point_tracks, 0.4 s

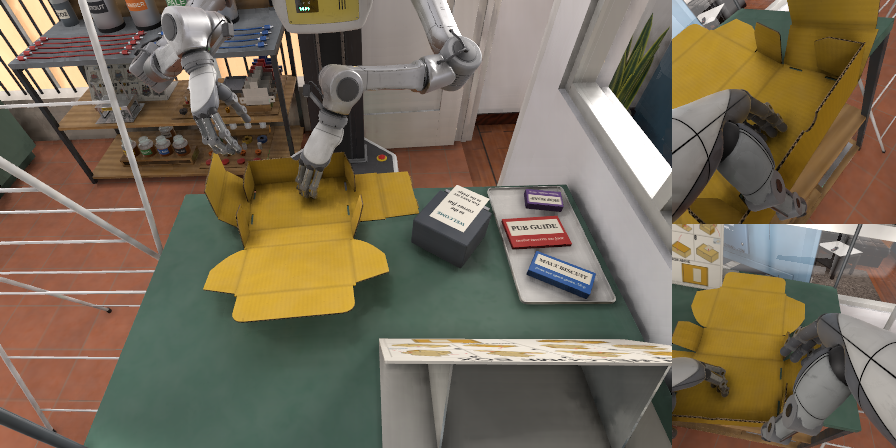R -211 -203 887, 51 57 64, -18 80 -57, 86, tips 10 0 134, 25 102 136, 7 102 135, -11 102 132. L -54 -120 1000, -3 49 87, 44 -77 45, 86, tips 10 0 134, 25 -102 136, 7 -103 135, -11 -102 131. Base. Camera 690, -7 -66 -75
0: (199.9, 88.4, 0.810)
1: (246.8, 115.4, 0.917)
2: (231.7, 147.8, 0.857)
3: (0.010, 0.000, 0.134)
4: (0.025, 0.102, 0.136)
5: (0.007, 0.102, 0.135)
6: (-0.011, 0.102, 0.132)
10: (312.3, 142.6, 0.896)
11: (323.1, 159.8, 1.024)
12: (303.1, 190.6, 0.976)
13: (0.010, 0.000, 0.134)
14: (0.025, -0.102, 0.136)
15: (0.007, -0.103, 0.135)
16: (-0.011, -0.102, 0.131)
base: (0.000, 0.000, 0.000)

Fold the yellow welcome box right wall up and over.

0: (227.2, 104.5, 0.815)
1: (252.0, 126.8, 0.943)
2: (258.8, 158.6, 0.885)
3: (0.010, -0.001, 0.134)
4: (0.025, 0.101, 0.136)
5: (0.007, 0.101, 0.135)
10: (312.4, 147.4, 0.904)
11: (323.6, 161.8, 1.032)
12: (304.2, 193.2, 0.988)
15: (0.007, -0.102, 0.137)
